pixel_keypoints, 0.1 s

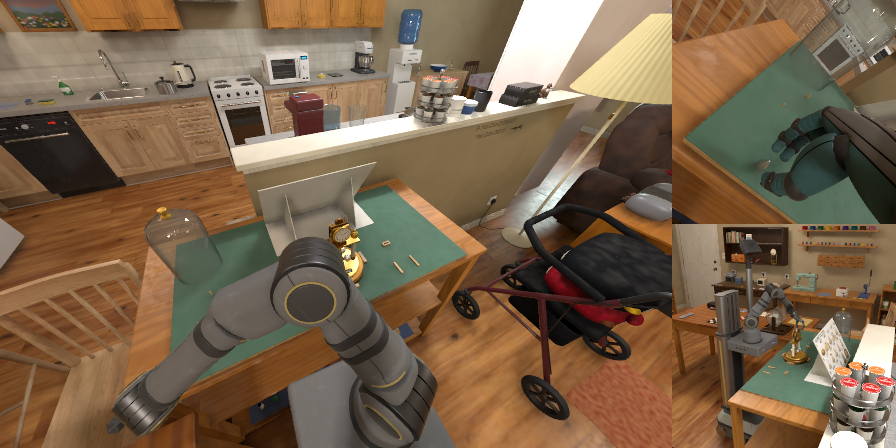R -326 333 526, 0 73 68, -37 -63 68, 22, tips 12 22 104, 20 57 105, 5 57 105. Base. Camera 660, 0 -73 -68

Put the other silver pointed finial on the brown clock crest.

R338682512362721515363697505t500500500i500500500m500500499 B500500500
